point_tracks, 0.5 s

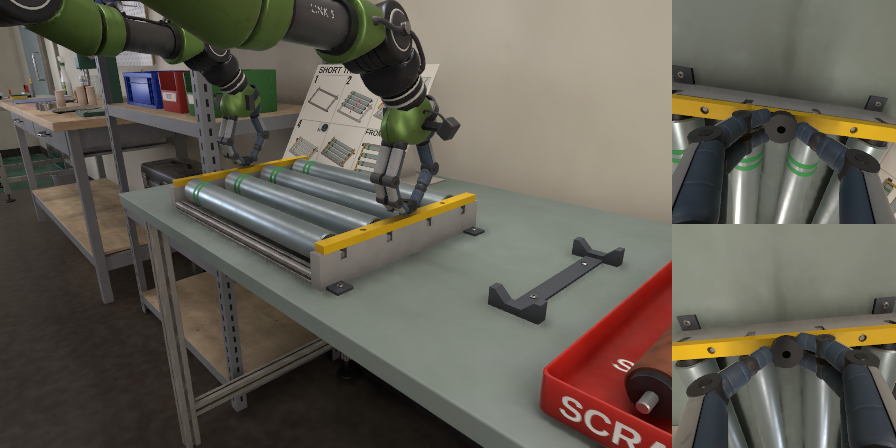R 105 -35 700, 2 94 34, -76 23 -61, 23, tips 0 -20 143, 12 20 146, -12 21 145. L -197 -149 1039, 3 94 34, 73 -25 64, 23, tips 0 19 144, 12 -21 146, -12 -21 146. Base. Camera 1111, -3 -94 -34
0: (408.4, 117.2, 0.660)
1: (415.4, 196.7, 0.713)
2: (395.9, 202.6, 0.687)
3: (0.000, -0.020, 0.143)
4: (0.012, 0.020, 0.146)
5: (-0.012, 0.021, 0.145)
10: (239.8, 99.1, 0.999)
11: (253.4, 153.8, 1.053)
12: (236.7, 156.9, 1.025)
13: (0.000, 0.019, 0.144)
14: (0.012, -0.021, 0.146)
15: (-0.012, -0.021, 0.146)
base: (0.000, 0.000, 0.000)

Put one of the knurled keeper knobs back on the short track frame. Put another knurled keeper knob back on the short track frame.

0: (409.9, 118.6, 0.659)
1: (415.8, 200.2, 0.702)
2: (397.7, 201.6, 0.697)
3: (0.000, 0.007, 0.131)
4: (0.012, -0.005, 0.136)
5: (-0.012, -0.003, 0.135)
10: (240.3, 99.5, 0.999)
11: (251.9, 155.2, 1.042)
12: (238.8, 156.2, 1.036)
13: (0.000, -0.002, 0.134)
14: (0.012, -0.002, 0.139)
15: (-0.012, -0.001, 0.138)
